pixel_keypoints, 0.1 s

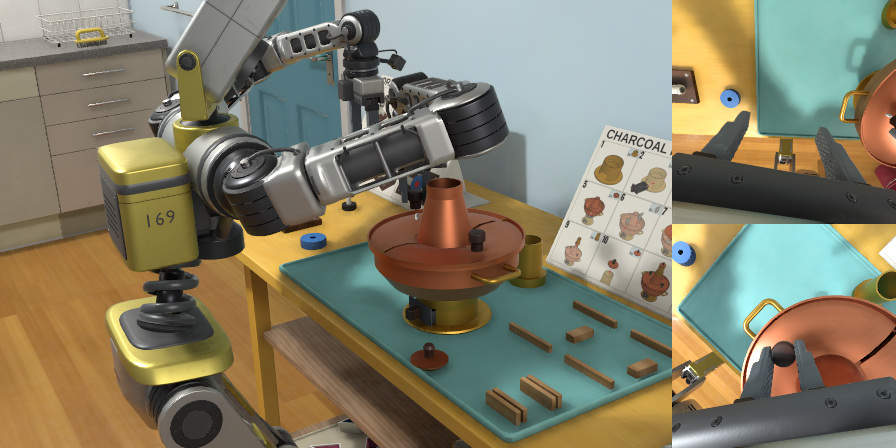R 140 -53 1547, 9 76 65, 99 -3 -10, 25. L 56 -171 1700, 6 93 35, 33 31 -89, 79. Base. Camera 712, -6 -93 -35

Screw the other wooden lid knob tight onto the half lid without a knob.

R576374501568458501588457501
